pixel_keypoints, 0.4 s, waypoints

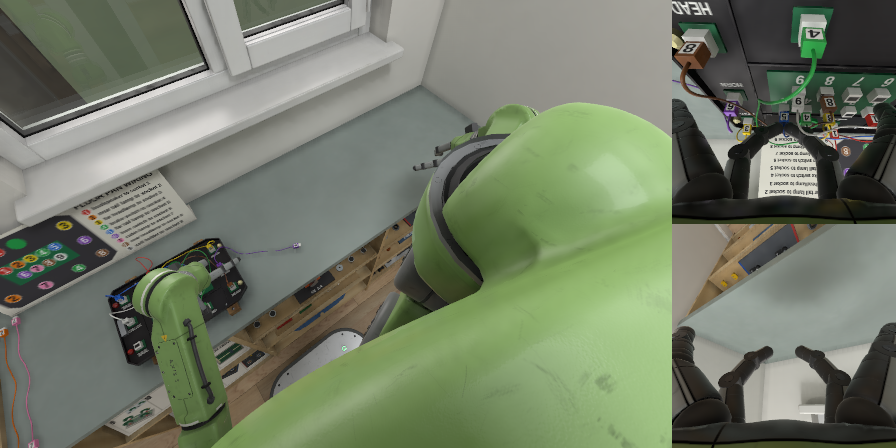R 322 -185 771, -7 -1 100, -99 12 -7, 126, tips 18 -98 131, 18 104 128, -18 21 146, -18 -22 147. L -359 134 698, -30 6 95, -81 51 -28, 126, tips 18 98 131, 18 -104 128, -18 -8 145, -18 8 146. Base. Camera 728, 0 -49 -87

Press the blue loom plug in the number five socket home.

R636384501636398501587405501t500500500i500500500m500500501r500500500 L349585498333601498387553499t500500500m500510496r500494497 B500501500
